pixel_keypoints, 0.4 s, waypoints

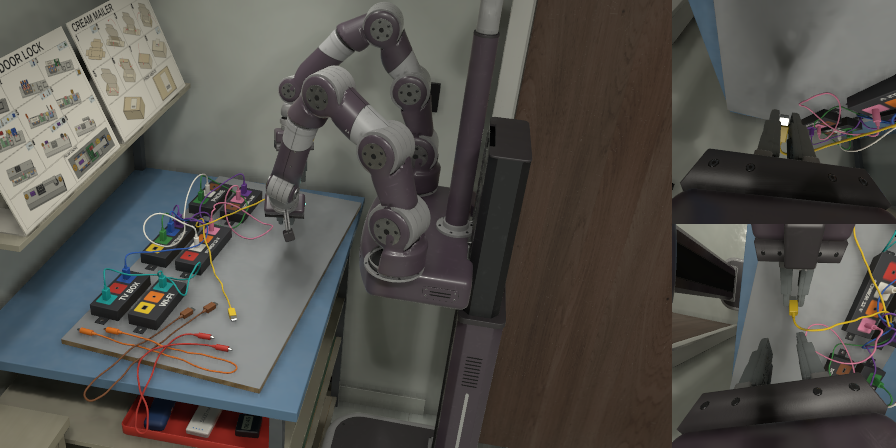R -108 -121 1888, -2 95 32, -98 5 -21, 36. L -126 -15 1869, -3 31 95, -100 -5 -2, 15. Base. Camera 1074, 6 -86 -51

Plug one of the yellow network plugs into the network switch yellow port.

R454373496463444488440443493 L448466500444489500454490500 B500500500
